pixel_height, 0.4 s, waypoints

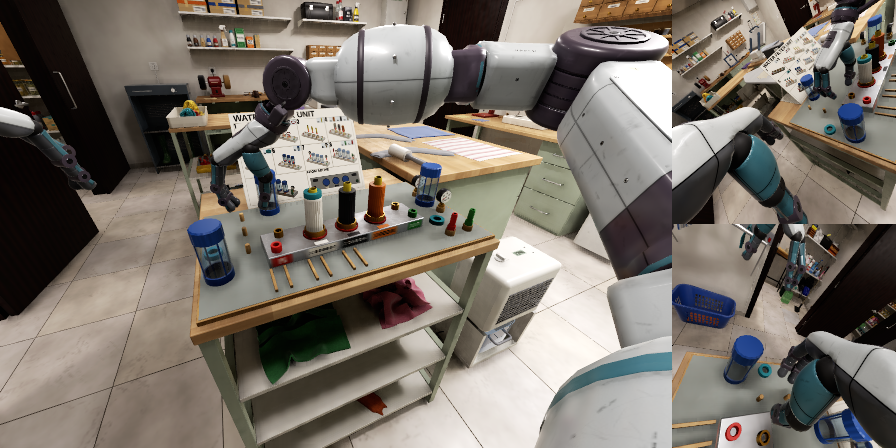R -191 248 497, 1 100 -1, -100 1 10, 46, tips 21 25 153, 34 91 155, 9 91 155. L -445 167 344, 1 100 1, -14 1 -99, 119, tips 21 14 152, 30 -130 154, 6 -130 154. Camera 392, 0 52 85, 100 0 0

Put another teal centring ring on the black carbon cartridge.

R209234069500485501501t500500500i500500500 L034197226500500500500
